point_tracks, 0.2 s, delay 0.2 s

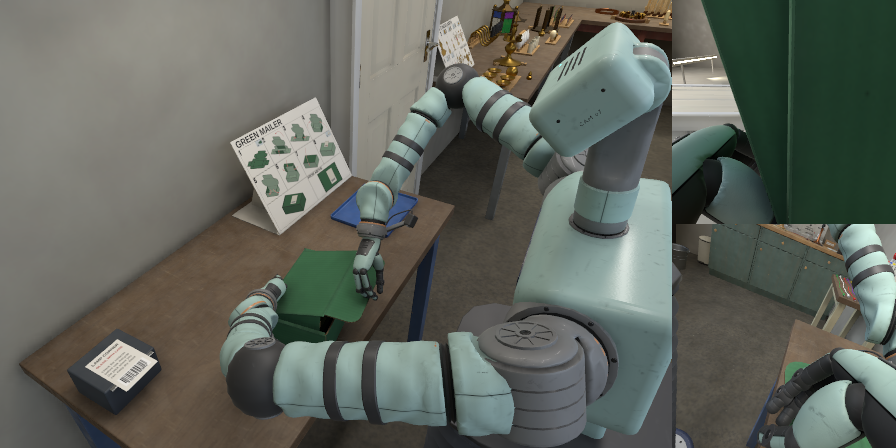R 85 144 944, 30 90 32, -67 43 -61, 9, tips 13 28 104, 18 51 106, 5 47 104. L -161 162 1031, -42 22 88, -58 68 -45, 21, tips 12 -22 104, 16 -55 104, 4 -57 105. Base. Camera 804, 0 -81 -58
0: (358.9, 240.7, 0.907)
1: (379.0, 287.5, 0.953)
2: (370.8, 294.6, 0.936)
3: (0.013, 0.028, 0.104)
4: (0.018, 0.051, 0.106)
5: (0.005, 0.047, 0.104)
10: (281.3, 288.4, 0.925)
11: (259.3, 300.0, 1.021)
12: (270.9, 286.8, 1.040)
13: (0.012, -0.022, 0.104)
14: (0.016, -0.055, 0.104)
15: (0.004, -0.057, 0.105)
base: (0.000, 0.000, 0.000)

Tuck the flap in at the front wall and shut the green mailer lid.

0: (359.9, 247.7, 0.916)
1: (364.1, 292.0, 0.981)
2: (354.9, 298.9, 0.960)
3: (0.013, 0.028, 0.105)
4: (0.018, 0.050, 0.106)
5: (0.002, 0.058, 0.107)
10: (283.3, 290.1, 0.926)
11: (261.0, 301.6, 1.023)
12: (273.2, 288.0, 1.042)
13: (0.012, -0.023, 0.104)
14: (0.019, -0.059, 0.105)
15: (0.004, -0.056, 0.105)
